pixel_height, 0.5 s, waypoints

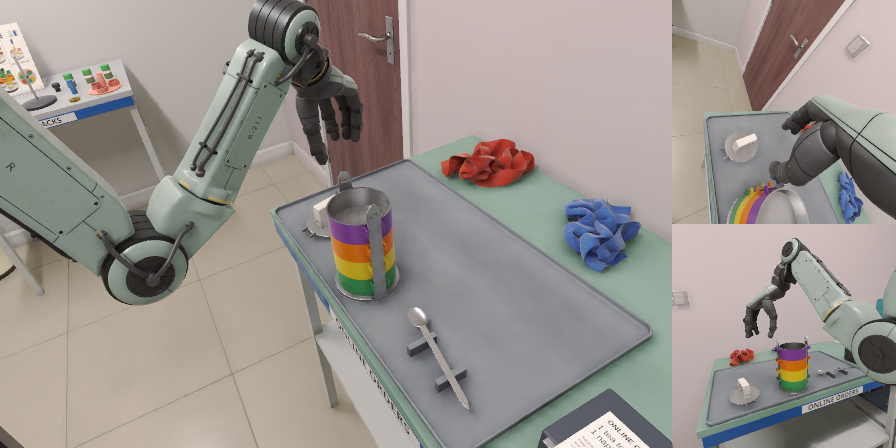R -60 370 708, 0 100 0, 33 0 95, 70, tips 20 26 148, 27 114 152, 5 117 150, -16 103 147. Base. Camera 604, -7 61 79, 99 12 0

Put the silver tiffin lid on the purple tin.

R322151205501459500489t500499501i500491498m500483500r500486499 B500500500
